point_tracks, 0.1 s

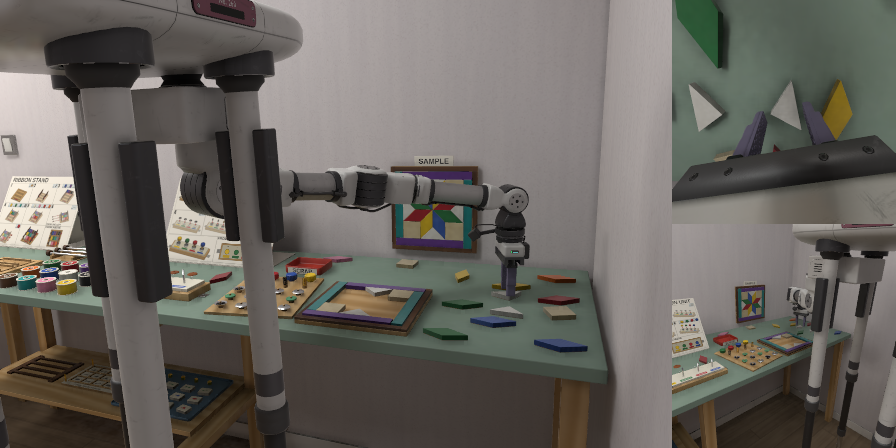R 429 158 1323, 3 98 20, 10 -20 97, 49. Base. Camera 479, -4 -98 -21
0: (508.6, 239.6, 1.299)
1: (510.1, 291.0, 1.289)
2: (504.1, 282.0, 1.357)
base: (0.000, 0.000, 0.000)

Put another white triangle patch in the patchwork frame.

0: (508.5, 242.8, 1.300)
1: (510.1, 294.1, 1.291)
2: (504.0, 285.0, 1.358)
